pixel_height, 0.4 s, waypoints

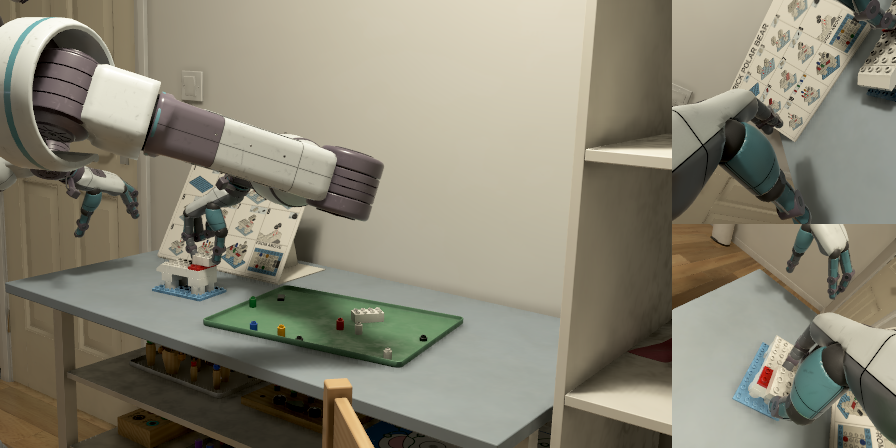R -286 471 1923, 0 100 0, -85 0 53, 25, tips 22 26 153, 22 87 154, 9 55 79. L -540 425 2050, -11 88 47, -75 24 -62, 119, tips 22 14 152, 30 -130 154, 6 -130 154. Camera 567, 1 20 98, 100 -3 0

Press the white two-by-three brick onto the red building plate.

R204259083500500500484t502527493i504472492m500500500 L106220142
